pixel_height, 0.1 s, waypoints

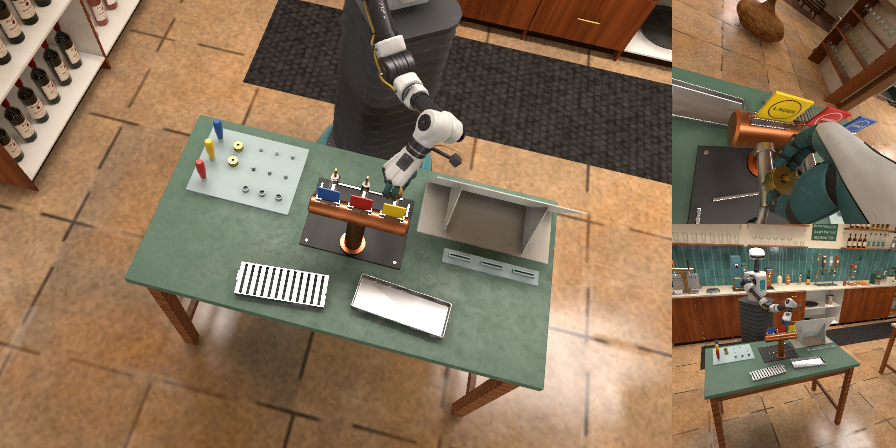R 252 1324 780, 0 100 0, -73 0 -68, 24, tips 16 27 124, 24 65 125, 6 66 125, -10 41 58, -22 41 52. Base. Camera 1552, 5 89 45, 100 -6 0

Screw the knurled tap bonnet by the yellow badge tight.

R397190226500522501485t501516496i498492497m500490497r500501498l500500500 B500500500
